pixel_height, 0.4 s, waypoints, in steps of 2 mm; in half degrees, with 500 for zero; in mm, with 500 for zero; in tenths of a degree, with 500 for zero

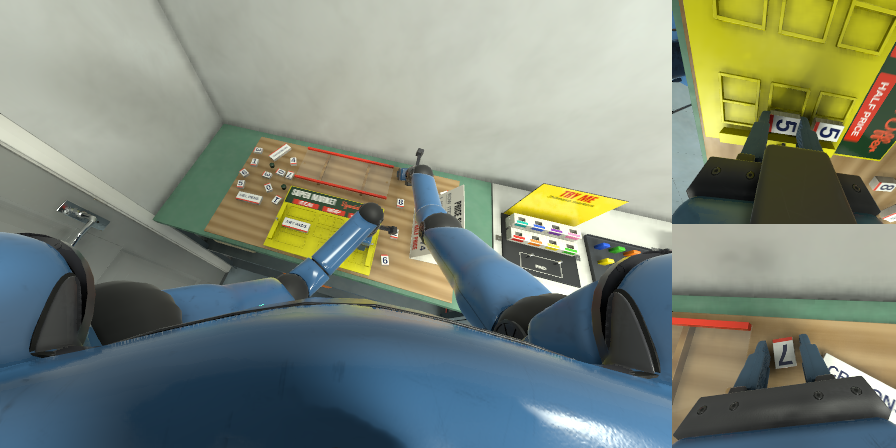R 311 813 657, 2 77 64, 100 0 -3, 42. L 104 812 324, 0 100 0, 28 0 96, 39. Base. Camera 1668, 0 90 44, 100 0 0

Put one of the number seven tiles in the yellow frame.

R403173427500500500476 L362241428500500500491 B500500500
